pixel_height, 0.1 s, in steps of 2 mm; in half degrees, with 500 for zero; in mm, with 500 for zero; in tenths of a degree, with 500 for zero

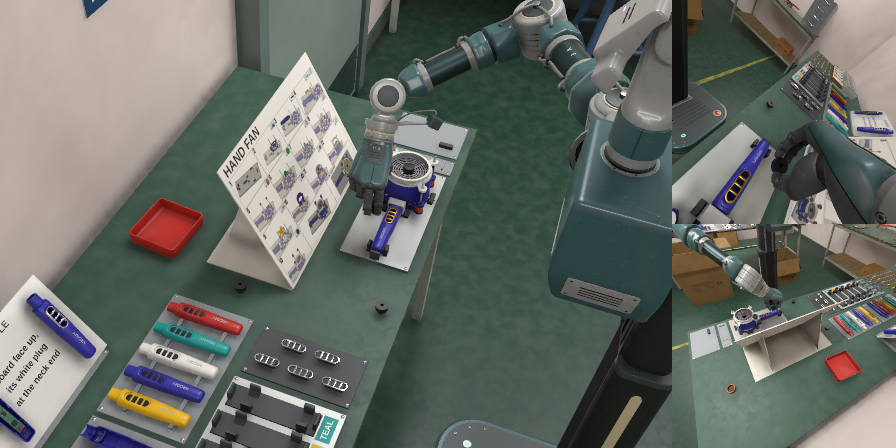R 136 1112 1137, 0 100 0, -25 0 -97, 18, tips 15 30 124, 24 62 126, 6 63 125, -10 41 57, -22 42 51. Base. Camera 1963, 4 72 69, 100 -5 0

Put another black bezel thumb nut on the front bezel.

R388187432500481499485t502514496i498492498m500494498r500501499l500500500 B500500500
